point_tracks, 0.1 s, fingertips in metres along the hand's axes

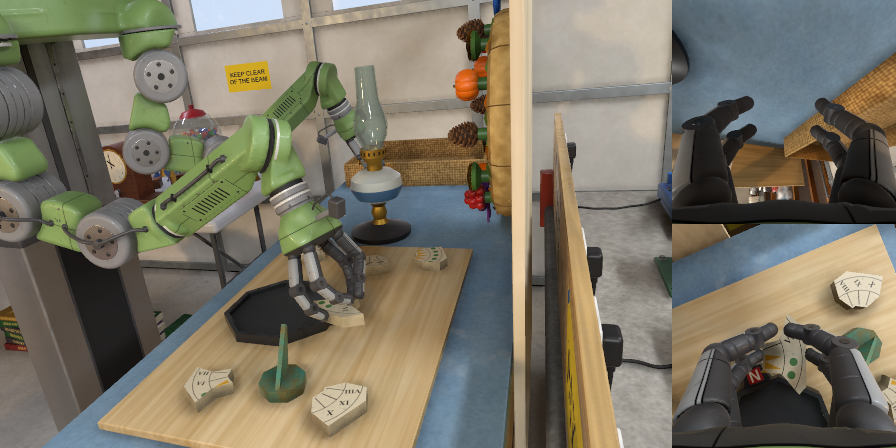R 12 110 759, 46 89 1, -65 34 -68, 5, tips 18 -14 142, 18 8 141, -18 32 146, -18 -32 146. L 92 -166 1388, 51 75 42, -17 -39 91, 68, tips 18 42 147, 18 -42 146, -18 -42 146, -18 42 146. Base. Camera 446, -12 -93 -34
0: (305.0, 225.1, 0.758)
1: (348.7, 294.8, 0.767)
2: (337.5, 302.5, 0.750)
3 thumb: (0.018, -0.014, 0.142)
4 index: (0.018, 0.008, 0.141)
5 middle: (-0.018, 0.032, 0.146)
6 ring: (-0.018, -0.032, 0.146)
10: (347.0, 122.6, 1.337)
11: (366.0, 155.7, 1.428)
12: (373.8, 165.0, 1.348)
13 thumb: (0.018, 0.042, 0.147)
14 index: (0.018, -0.042, 0.146)
15 middle: (-0.018, -0.042, 0.146)
16 ring: (-0.018, 0.042, 0.146)
base: (0.000, 0.000, 0.000)

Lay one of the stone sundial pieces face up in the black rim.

0: (274.6, 221.2, 0.791)
1: (313.3, 290.9, 0.794)
2: (299.9, 297.6, 0.779)
5 middle: (-0.018, 0.006, 0.139)
6 ring: (-0.018, -0.006, 0.139)
10: (347.0, 122.6, 1.337)
11: (366.0, 155.7, 1.428)
12: (373.7, 165.0, 1.348)
14 index: (0.018, -0.042, 0.147)
15 middle: (-0.018, -0.042, 0.147)
16 ring: (-0.018, 0.042, 0.147)
